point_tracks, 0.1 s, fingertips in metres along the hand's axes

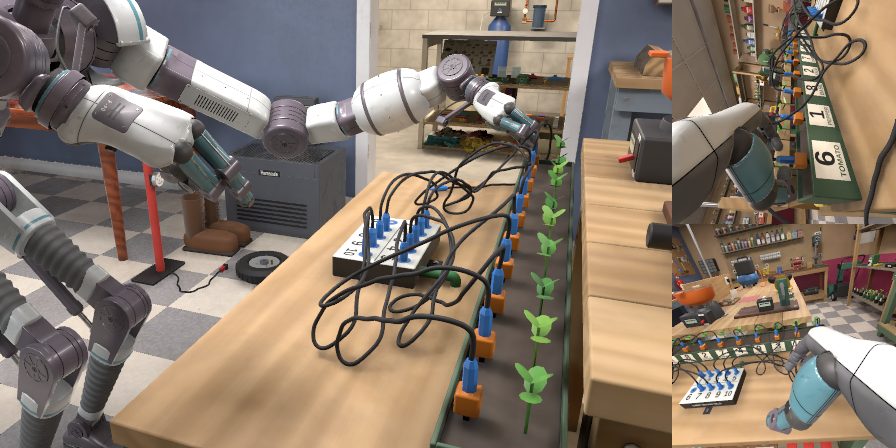R -147 -44 694, 39 52 76, 81 20 -56, 50, tips 21 9 154, 21 106 155, 9 55 93. L 421 -167 1237, 76 65 -4, 12 -9 99, 16, tips 24 -33 134, 26 -84 135, 9 -54 91. Base. Camera 409, 0 -93 -37
0: (146.5, 119.6, 0.603)
1: (191.0, 180.8, 0.714)
2: (232.1, 190.9, 0.675)
3 thumb: (0.021, 0.009, 0.154)
4 index: (0.021, 0.106, 0.155)
5 middle: (0.009, 0.055, 0.093)
10: (491.0, 107.1, 1.242)
11: (532.9, 144.2, 1.255)
12: (536.4, 143.4, 1.220)
13 thumb: (0.024, -0.033, 0.134)
14 index: (0.026, -0.084, 0.135)
15 middle: (0.009, -0.054, 0.091)
base: (0.000, 0.000, 0.000)

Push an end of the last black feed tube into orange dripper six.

0: (146.6, 120.2, 0.603)
1: (191.2, 181.3, 0.714)
2: (232.0, 191.4, 0.675)
3 thumb: (0.022, 0.009, 0.153)
5 middle: (0.009, 0.055, 0.092)
10: (486.4, 103.1, 1.242)
11: (528.2, 140.3, 1.257)
12: (531.9, 139.3, 1.219)
13 thumb: (0.024, -0.032, 0.133)
14 index: (0.025, -0.088, 0.135)
15 middle: (0.009, -0.054, 0.093)
base: (0.000, 0.000, -0.001)
